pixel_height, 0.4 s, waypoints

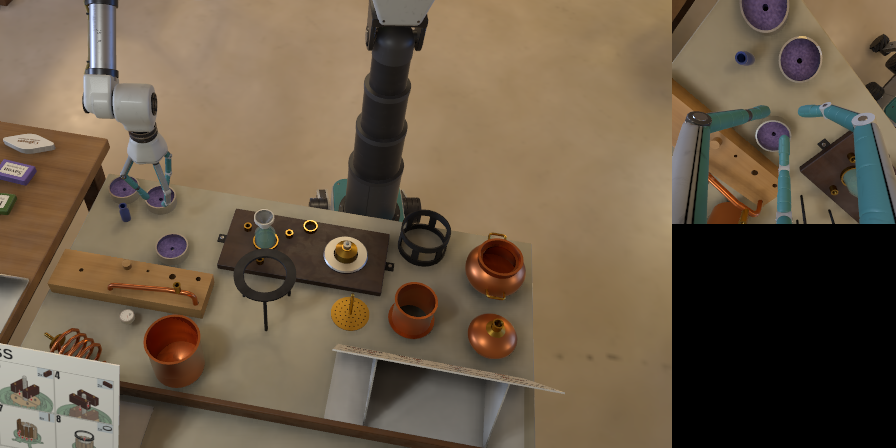R -352 1239 1035, 0 100 1, 99 0 13, 41, tips 0 -27 199, 23 14 200, -23 14 200. Base. Camera 1365, 4 79 61, 100 -6 0

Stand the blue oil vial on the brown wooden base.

R116191104499515500499t500500500i500500500m500500500 B500500500
